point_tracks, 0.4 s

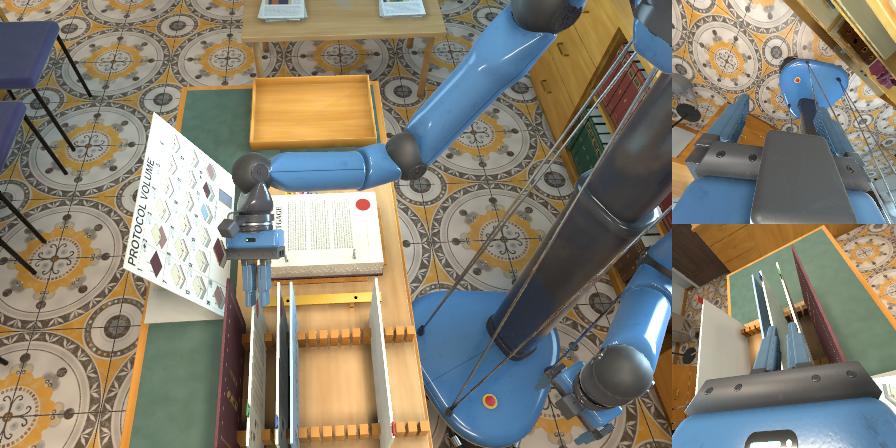R -140 134 898, 3 100 4, -99 2 17, 15. L 410 337 907, -1 56 83, -48 -73 49, 94. Base. Camera 1105, 1 -56 -83
0: (254.3, 231.0, 0.893)
1: (266.0, 298.0, 0.895)
2: (247.5, 298.0, 0.900)
10: (590.5, 390.8, 0.808)
11: (540.6, 381.5, 0.935)
12: (584.7, 439.1, 0.879)
base: (0.000, 0.000, 0.000)

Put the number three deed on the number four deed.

0: (241.4, 271.1, 0.841)
1: (256.6, 338.0, 0.863)
2: (236.4, 339.0, 0.863)
10: (590.6, 390.8, 0.808)
11: (540.6, 381.5, 0.935)
12: (584.7, 439.1, 0.879)
